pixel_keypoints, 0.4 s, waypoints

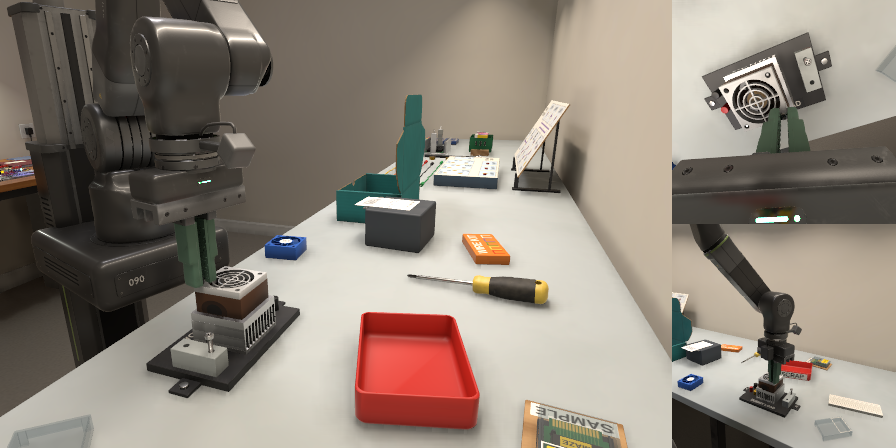R -153 55 490, 1 96 29, -59 24 -77, 8. Camera 1089, -1 -96 -29

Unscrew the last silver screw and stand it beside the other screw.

R353414500368566498360577503
